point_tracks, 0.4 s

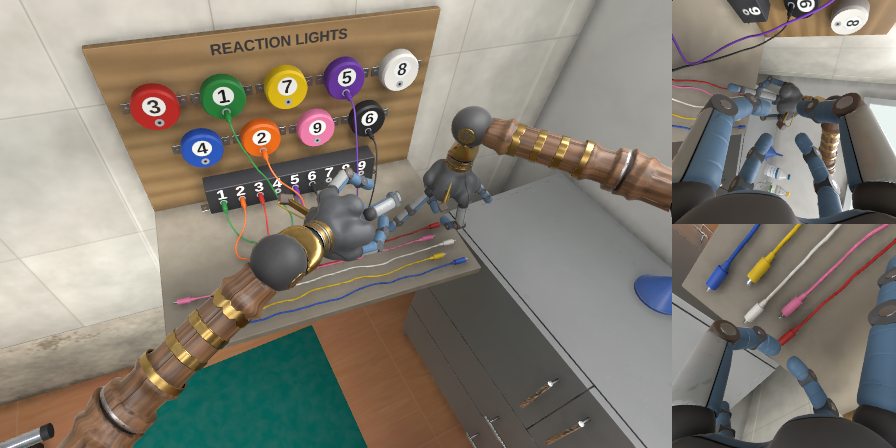R 266 -18 1052, -5 64 76, -37 -72 59, 19, tips 0 -19 163, 143 0 160, 0 19 163, -145 0 158. L 75 -40 800, 56 -34 76, -39 -91 -12, 54, tips 0 37 179, 37 0 179, 0 -37 179, -37 0 179. Base. Camera 821, 4 -64 -77
0: (450.4, 182.4, 0.960)
1: (442.1, 221.3, 1.041)
2: (434.3, 210.5, 1.064)
3: (0.000, -0.019, 0.163)
4: (0.143, 0.000, 0.160)
5: (0.000, 0.019, 0.163)
6: (-0.145, 0.000, 0.158)
10: (339.6, 223.3, 0.709)
11: (366.1, 185.0, 0.796)
12: (380.3, 219.9, 0.805)
13: (0.000, 0.037, 0.179)
14: (0.037, 0.000, 0.179)
15: (0.000, -0.037, 0.179)
16: (-0.037, 0.000, 0.179)
base: (0.000, 0.000, 0.000)

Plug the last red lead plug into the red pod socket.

0: (447.1, 192.3, 0.986)
1: (439.5, 229.6, 1.066)
2: (432.0, 219.0, 1.089)
4: (0.147, 0.000, 0.156)
10: (339.6, 223.2, 0.710)
11: (366.1, 185.0, 0.796)
12: (380.4, 219.8, 0.805)
